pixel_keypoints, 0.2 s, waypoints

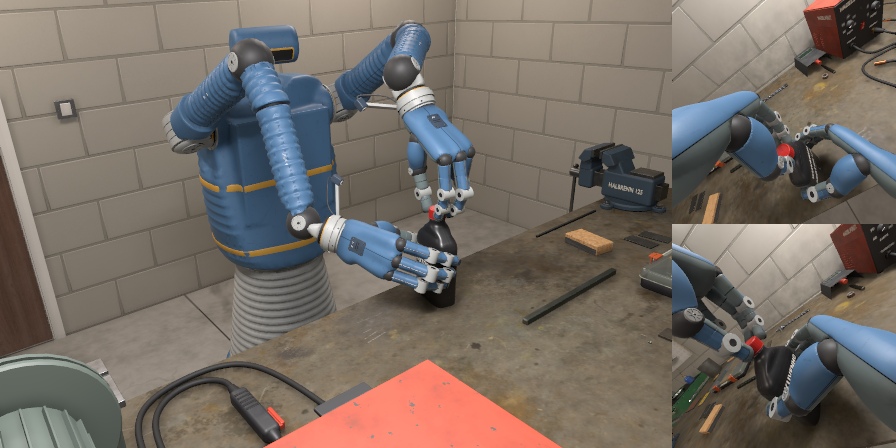R 228 65 1309, 90 16 40, 33 35 -88, 110, tips 26 7 198, 36 143 200, 7 143 199, -22 142 193. L 225 -40 1267, 7 92 39, -55 -29 78, 28, tips 27 -48 198, 41 -100 199, 11 -103 199, -19 -69 90. Camera 1594, -5 -92 -38

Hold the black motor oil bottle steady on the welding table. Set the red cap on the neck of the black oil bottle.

R552528499585526494608554504t503528499i500486500m501490499r500496500 L599395502596469498602476504t501475493i499508498m499515494r500500500
